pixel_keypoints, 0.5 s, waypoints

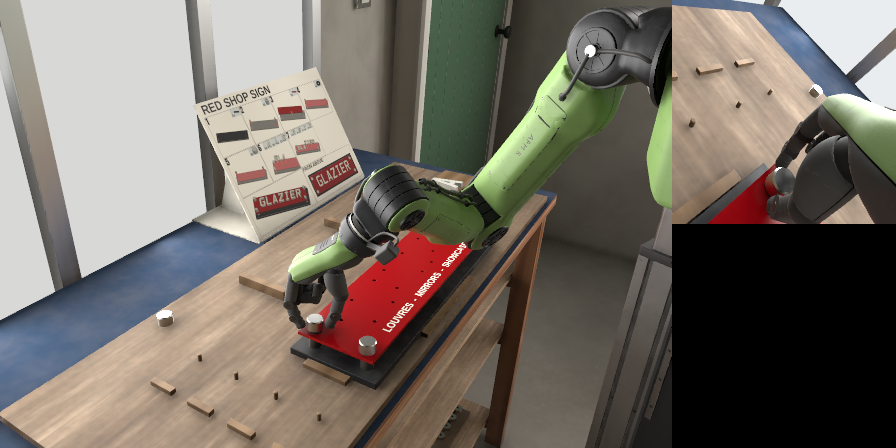R -29 139 851, -1 89 45, -99 -8 14, 14, tips 12 28 124, 19 69 126, 7 45 69, -10 42 62. Base. Camera 579, 1 -89 -45

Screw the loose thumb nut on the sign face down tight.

R478534500486642501473641499t497518499i505482496m500500500r500500500 B500500500
